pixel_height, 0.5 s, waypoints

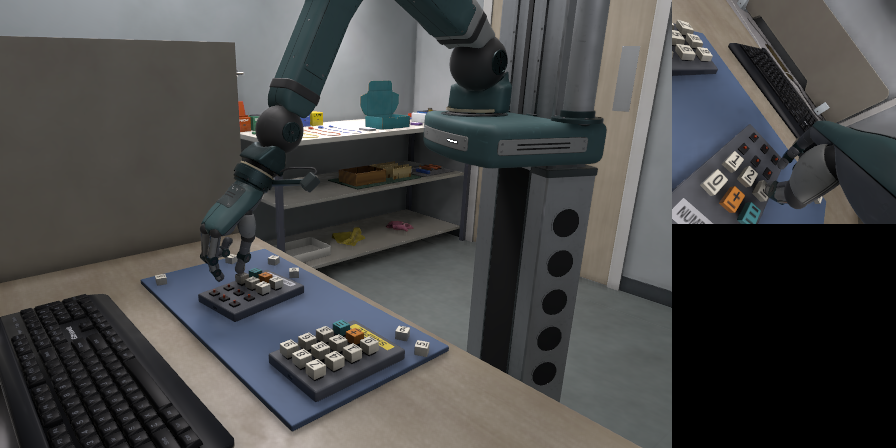R -170 310 740, -6 99 11, -69 4 -72, 12, tips 16 28 125, 15 65 125, 7 43 74. Camera 365, 0 30 95, 100 0 0

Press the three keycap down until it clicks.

R229279037500500500499t499502500i500500500m499501501
